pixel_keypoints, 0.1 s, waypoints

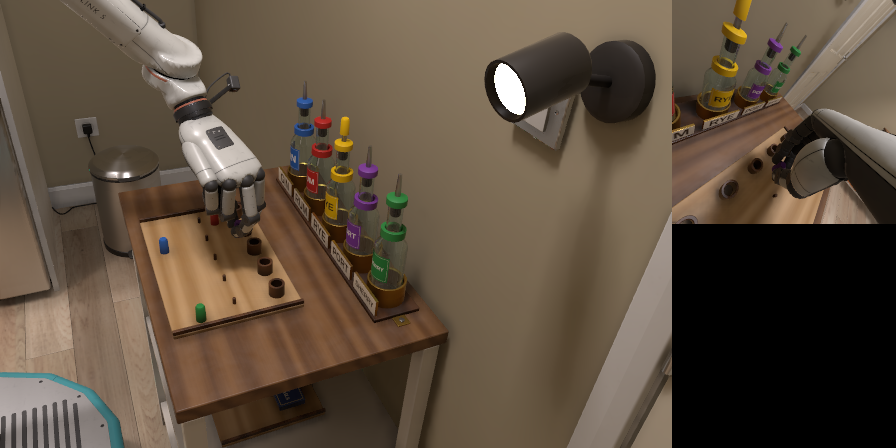R -175 -3 1062, -5 84 54, 71 41 -57, 4, tips 22 52 176, 34 77 178, 9 77 178, -14 57 84, -30 57 76. Base. Camera 690, 5 -83 -56

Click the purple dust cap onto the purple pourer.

R417377478415466478422472481t501513496i498493498m500493497r499501497l500501497 B500500500
